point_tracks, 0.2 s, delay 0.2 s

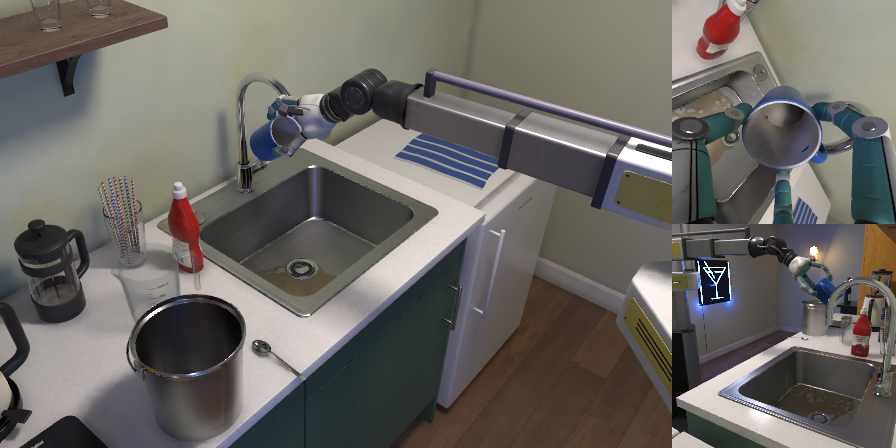R -110 -192 1368, -66 21 72, 25 -84 48, 72, tips 0 -45 146, 38 20 146, -40 21 146. Camera 973, 3 -81 -59
0: (319.6, 113.5, 1.282)
1: (276.6, 149.6, 1.346)
2: (289.0, 115.7, 1.390)
3: (0.000, -0.045, 0.146)
4: (0.038, 0.020, 0.146)
5: (-0.040, 0.021, 0.146)

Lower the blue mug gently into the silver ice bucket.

0: (318.7, 116.0, 1.271)
1: (276.3, 149.6, 1.339)
2: (286.5, 120.8, 1.375)
3: (0.000, -0.020, 0.140)
4: (0.014, 0.000, 0.137)
5: (-0.014, 0.003, 0.138)
